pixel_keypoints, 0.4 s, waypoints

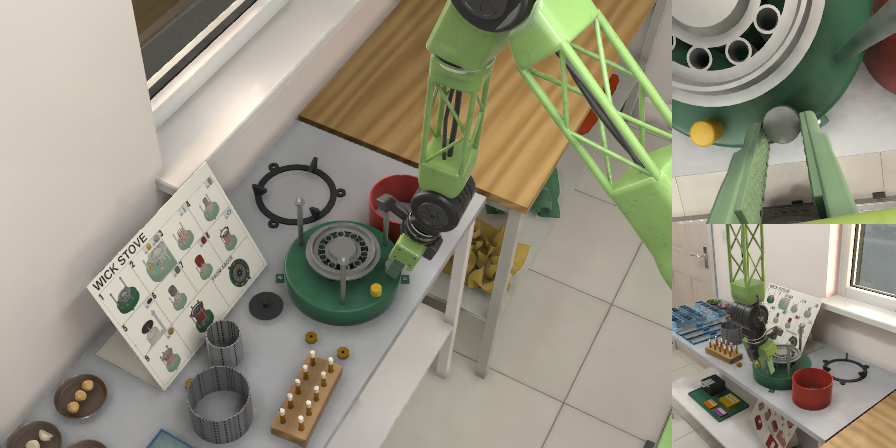R 109 81 1772, -28 52 81, 43 -68 59, 26. Base. Camera 1445, 0 -66 -75

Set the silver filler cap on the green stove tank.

R580514500551579498563547502 B500500500
